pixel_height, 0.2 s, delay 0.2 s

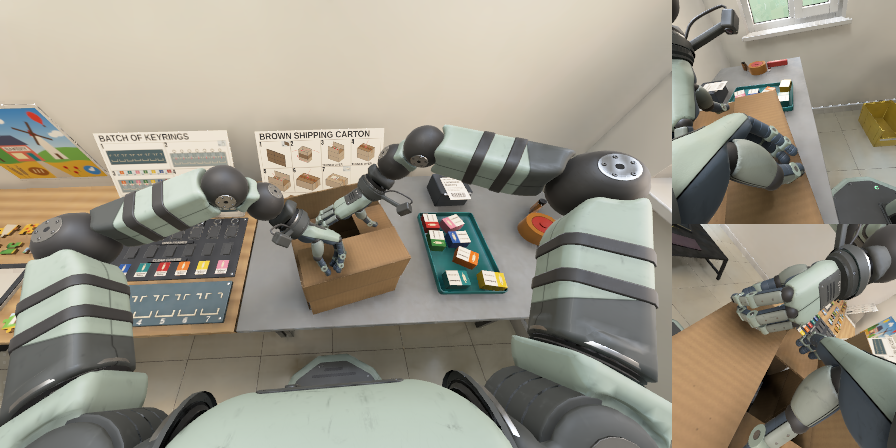R 28 462 318, 1 99 -10, -98 -1 -19, 81, tips 15 -30 90, 18 110 89, 5 108 92, -11 111 87. L -8 451 210, 18 80 -57, -90 -10 -43, 9, tips 13 -29 105, 18 -50 106, 3 -50 105, -11 -48 101. Base. Head -4 54. Camera 669, 0 81 59, 100 0 0

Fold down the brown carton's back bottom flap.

R344205276508491501500t498499499i500500500m499502499r500500500 L329268207540502513500t500500500i500500500m500500500r498491503
